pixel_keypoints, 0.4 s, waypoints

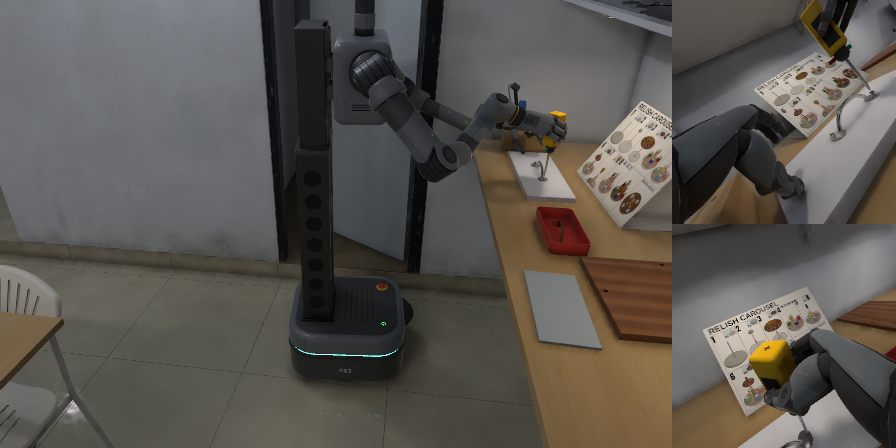R 706 -300 1596, 71 26 66, 58 31 -75, 36, tips 23 18 124, 26 71 125, 6 70 124, -14 68 121. L 740 -296 1863, 51 86 2, -60 34 72, 67, tips 17 -5 124, 27 -89 125, 6 -89 125, -13 -40 66. Base. Camera 702, -1 -88 -48

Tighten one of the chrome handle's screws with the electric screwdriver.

R700344504710364500722368507t501530492i498482495m500491497r500497499 L677344502681393504705375500t500511499i500500500m500500500r500500499 B500500500
